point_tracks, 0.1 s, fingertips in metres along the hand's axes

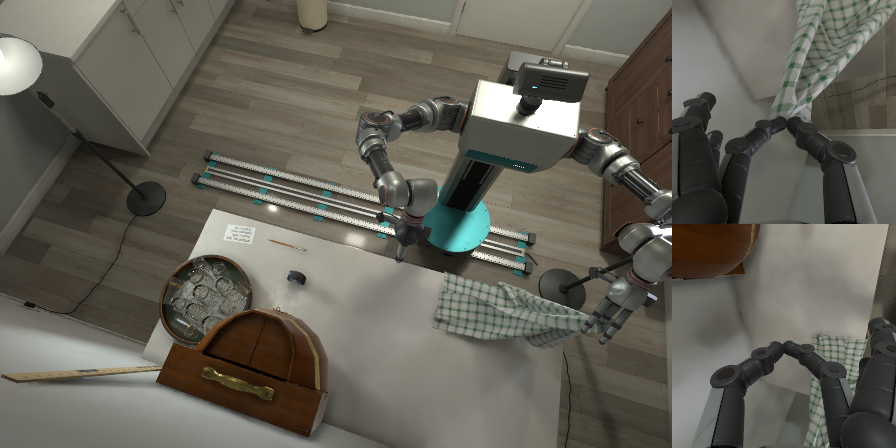R 187 95 1092, -11 73 67, 32 -61 72, 0, tips 0 -9 143, 23 90 139, 0 6 147, -23 91 139. L 722 250 1010, -10 73 67, 67 -45 59, 0, tips 0 12 146, 23 -78 145, 0 -4 148, -23 -78 145. Base. Camera 2272, -3 -40 -92
0: (408.7, 225.6, 1.011)
1: (398.1, 257.6, 1.085)
2: (399.5, 253.0, 1.099)
3 thumb: (0.000, -0.009, 0.143)
4 index: (0.023, 0.090, 0.139)
5 middle: (0.000, 0.006, 0.147)
6 ring: (-0.023, 0.091, 0.139)
10: (629.1, 288.0, 0.929)
11: (602.1, 313.1, 1.016)
12: (600.2, 317.5, 1.004)
13 thumb: (0.000, 0.012, 0.146)
14 index: (0.023, -0.078, 0.145)
15 middle: (0.000, -0.004, 0.148)
16 ring: (-0.023, -0.078, 0.145)
base: (0.000, 0.000, 0.000)

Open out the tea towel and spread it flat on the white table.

0: (409.9, 222.6, 0.993)
1: (399.0, 255.4, 1.066)
2: (400.4, 250.7, 1.081)
3 thumb: (0.000, -0.008, 0.143)
5 middle: (0.000, 0.002, 0.145)
6 ring: (-0.023, 0.091, 0.137)
10: (634.9, 285.9, 0.911)
11: (606.8, 311.7, 0.997)
12: (605.0, 316.1, 0.985)
13 thumb: (0.000, -0.005, 0.139)
14 index: (0.023, -0.077, 0.145)
15 middle: (0.000, 0.018, 0.136)
